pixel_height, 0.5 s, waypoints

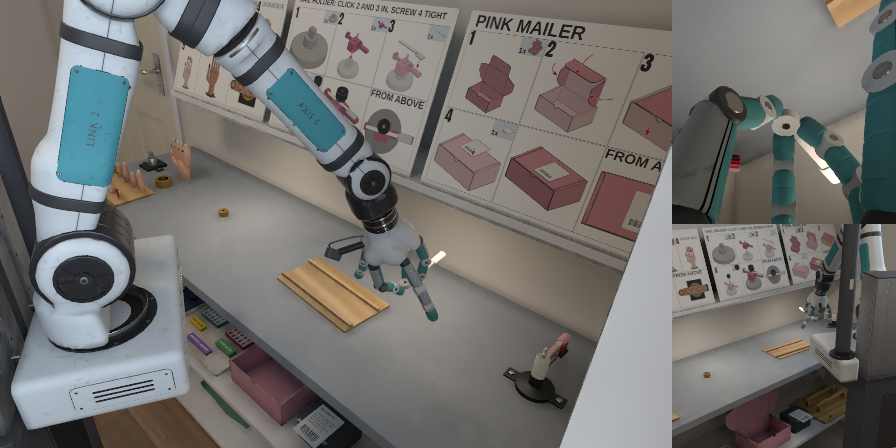R 132 537 725, 35 93 14, 70 -36 61, 17, tips 0 -15 146, 95 -31 143, 11 14 146, -10 13 147, -89 -29 145. Base. Camera 654, 1 50 87, 100 -1 0

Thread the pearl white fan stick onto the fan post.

R468303121497500510485t500509495i504498496m495494496r506492495l500500500 B500500500
